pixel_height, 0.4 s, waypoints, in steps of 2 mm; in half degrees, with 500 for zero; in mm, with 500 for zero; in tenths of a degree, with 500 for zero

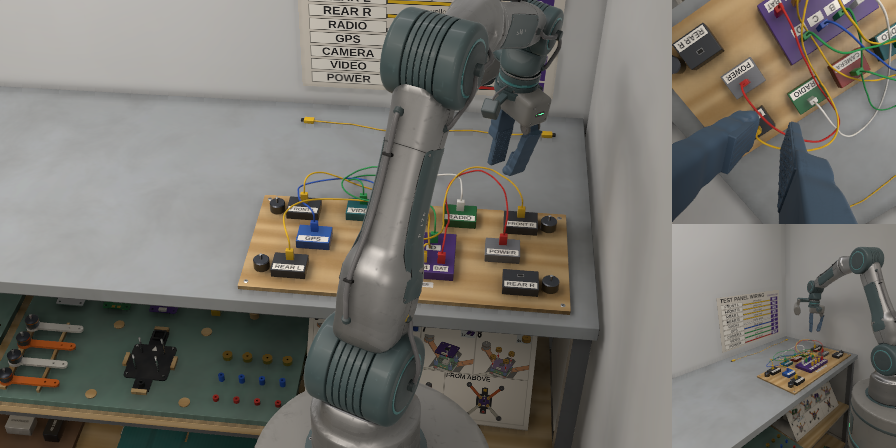R 243 1029 1360, -12 99 0, -54 -6 84, 25. Base. Camera 1964, -2 65 76, 100 3 0

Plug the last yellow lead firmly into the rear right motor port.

R504150465493451507503 B500500500
